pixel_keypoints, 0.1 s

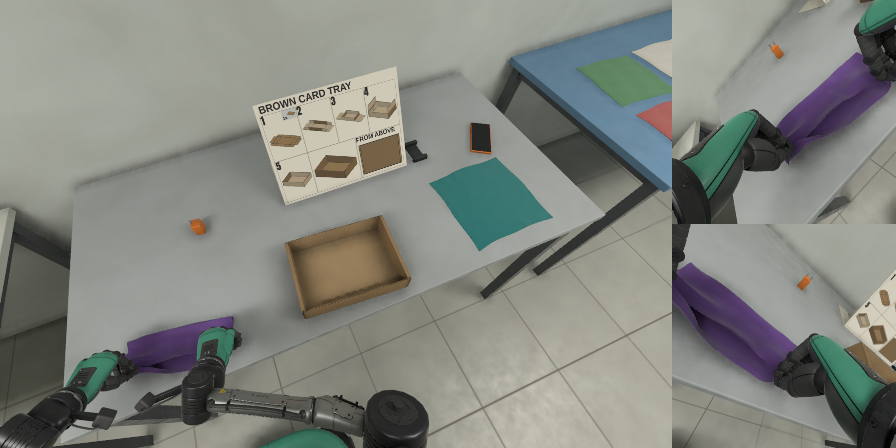R -272 304 746, 3 48 87, -28 -84 47, 0, tips 15 40 125, 22 49 125, 4 50 126, -13 49 122, -28 49 109. L -468 338 707, 4 49 87, 7 87 -49, 0, tips 15 -46 124, 22 -51 126, 4 -48 125, -13 -47 121, -28 -49 109. Base. Camera 1601, -4 -51 -86

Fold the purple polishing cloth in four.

R367677507388695506387682506t505539478i497480490m501490494r500500500l500500500 L256713501293728501295713501t506460474i496526486m502513493r500500500l500499500 B500500500
